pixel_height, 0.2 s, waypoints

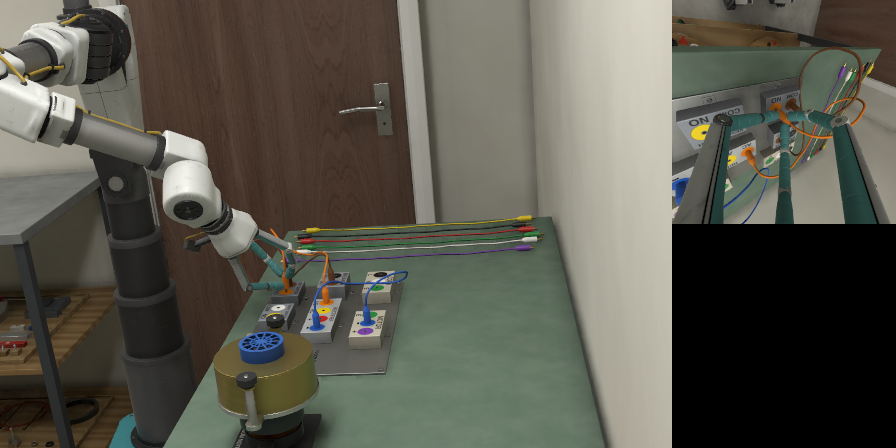R -165 605 1562, 40 75 52, 46 -66 59, 12, tips 0 -15 200, 10 6 198, -8 6 198. Base. Camera 664, -3 31 95, 99 11 0

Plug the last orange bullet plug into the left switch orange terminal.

R282277057500500500488i492498498m508497497 B500500500
